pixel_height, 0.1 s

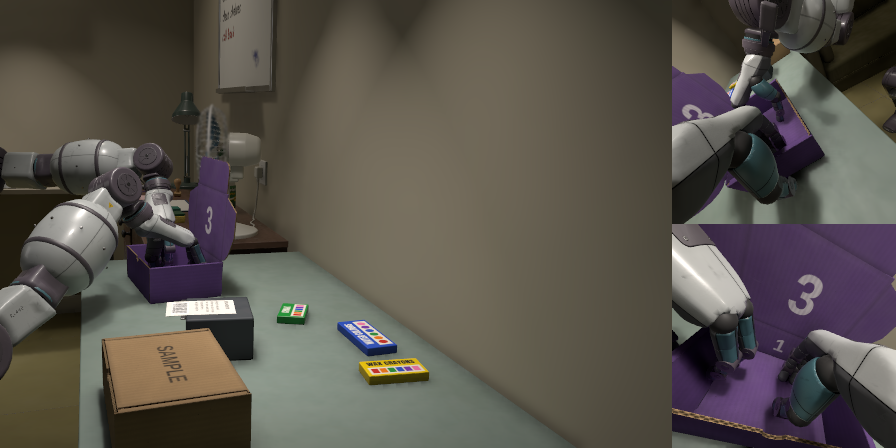R -351 393 1376, -1 99 14, 94 -4 33, 30, tips 21 32 152, 30 80 153, 6 86 153. L -426 375 1495, -1 100 2, -49 -2 87, 40, tips 21 -26 153, 30 -86 154, 6 -87 154. Base. Camera 416, 1 18 98, 100 -4 0

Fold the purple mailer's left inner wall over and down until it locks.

R174288001500500501485t500507499i500500500m500496500 L158260034501500502506t500502500i500495499m500496500 B500500500
